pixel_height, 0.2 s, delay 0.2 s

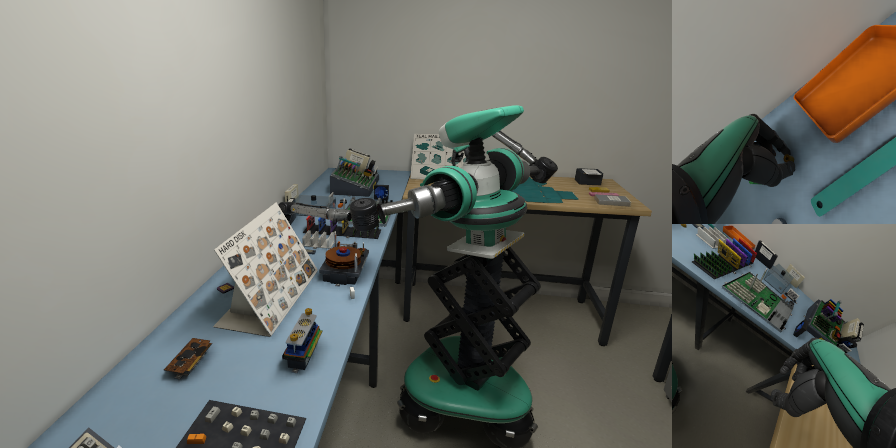R 605 535 2090, 0 100 0, -97 0 25, 15, tips 15 26 124, 16 68 125, 6 44 75, -10 40 66, -21 39 60. L -299 746 1606, -1 100 -1, 97 0 -25, 2, tips 15 -33 125, 16 -57 126, 6 -43 74, -10 -40 66, -21 -39 59. Base. Camera 762, -1 37 93, 100 2 0

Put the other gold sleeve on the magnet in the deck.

R459166227500500500499t500500500i500500500m500500500r500500500l500500500 L267247026500500500498t501493498i501508497m500500496r500500497l500500497 B500500500
